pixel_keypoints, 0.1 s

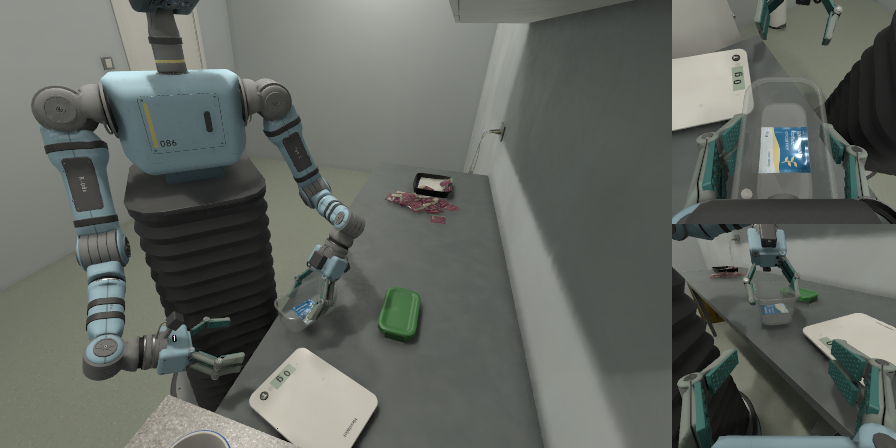R -228 259 701, 82 8 56, 47 45 -75, 108. L -81 200 790, -50 87 2, -66 -40 64, 89. Camera 656, 2 -86 -51

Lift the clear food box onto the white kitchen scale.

R337684500391643500404706500 L480571477445613483464651482
